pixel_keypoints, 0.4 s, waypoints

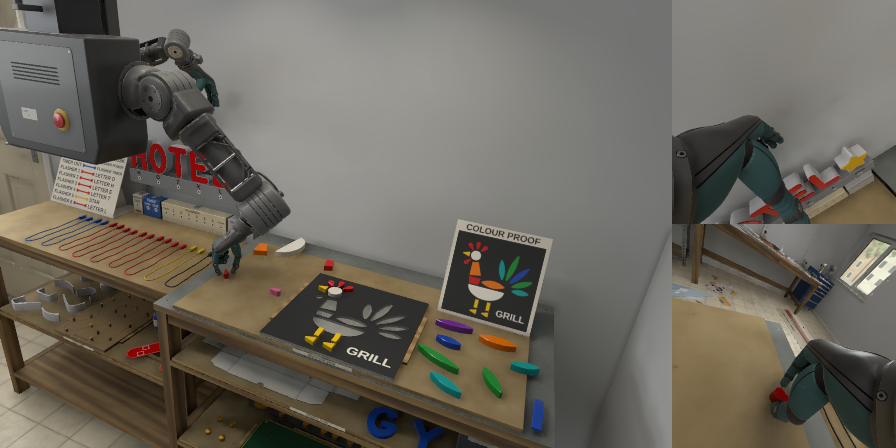R -344 146 1411, -8 92 39, -91 9 -41, 14, tips 16 26 124, 15 68 126, 6 44 74, -10 40 66. L -458 -417 1582, -7 92 38, -41 33 -85, 96, tips 15 12 123, 21 -106 124, 4 -106 125, -13 -107 122. Base. Camera 737, 7 -92 -38

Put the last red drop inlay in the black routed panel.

R390517501395568499387570502t499505500i500493500m500500500r500500500 L368268500 B500500500
